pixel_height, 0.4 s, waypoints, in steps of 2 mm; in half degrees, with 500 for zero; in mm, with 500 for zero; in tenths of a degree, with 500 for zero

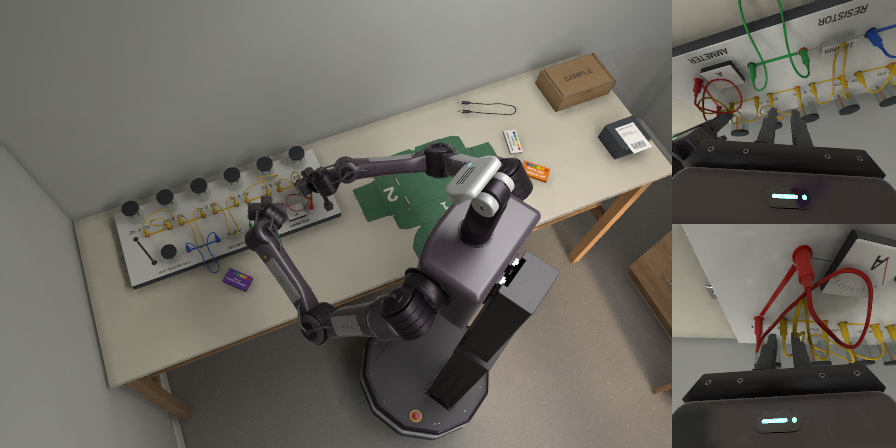R -116 1674 1021, -39 76 52, -80 0 -60, 20. L -234 1599 877, -23 78 58, -97 -20 -11, 20. Base. Camera 2612, 0 89 45, 100 0 0

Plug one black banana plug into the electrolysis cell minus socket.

R308171494494505505500 L267205505459551561513 B500500500
